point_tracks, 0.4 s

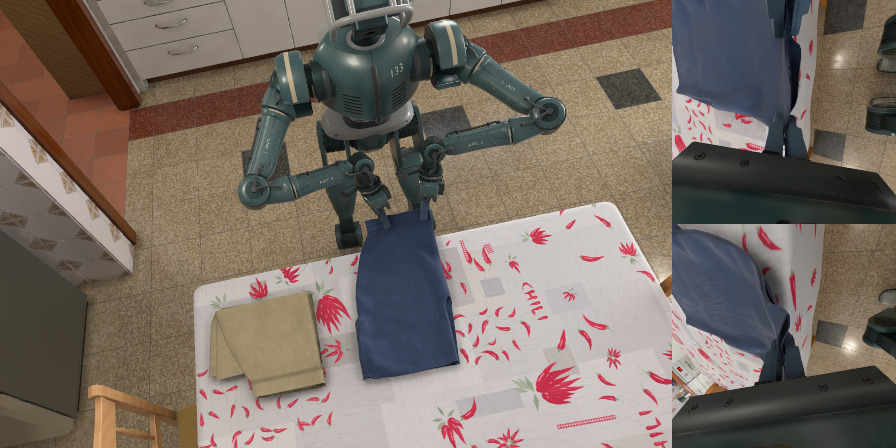R 147 -1 1536, 37 78 50, -27 -43 86, 7. L 259 -28 1535, -5 86 52, 9 -51 86, 5. Base. Camera 1404, -11 -51 -85
0: (370.7, 190.0, 1.476)
1: (386.0, 224.7, 1.525)
2: (382.8, 220.9, 1.548)
10: (428.3, 177.2, 1.473)
11: (422.1, 211.6, 1.546)
12: (422.5, 215.8, 1.525)
base: (0.000, 0.000, 0.000)

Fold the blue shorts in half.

0: (369.7, 178.6, 1.421)
1: (383.9, 210.6, 1.493)
2: (380.6, 205.6, 1.511)
10: (429.3, 165.2, 1.419)
11: (421.2, 196.5, 1.508)
12: (421.6, 200.9, 1.493)
